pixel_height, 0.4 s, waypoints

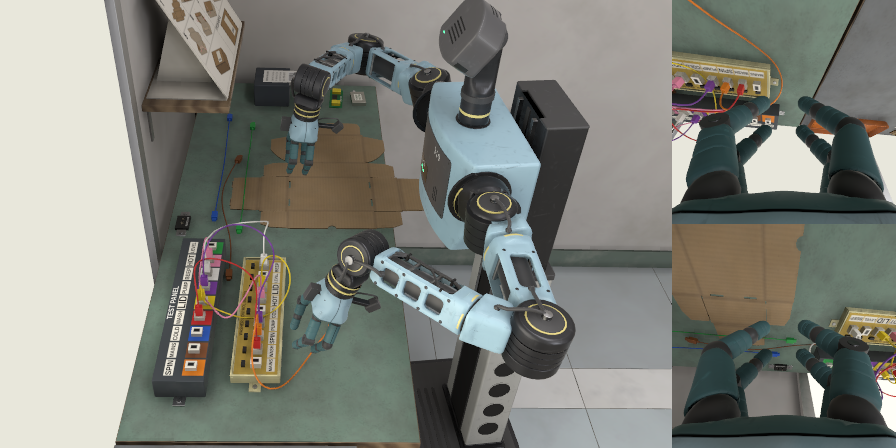R -58 991 1412, -15 99 -2, 13 0 -99, 28, tips 18 -22 131, 19 22 131, -19 22 131, -19 -22 131. L -19 990 871, -42 91 -3, 13 3 -99, 28, tips 18 22 131, 19 -22 131, -19 -22 131, -19 22 131. Base. Camera 1173, 2 64 77, 100 -4 0

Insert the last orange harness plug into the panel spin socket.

R295164183500500500499t500501500i500501499m500500500r500500500 L304338181501500500499i500500500m500500500r500500500 B500500500
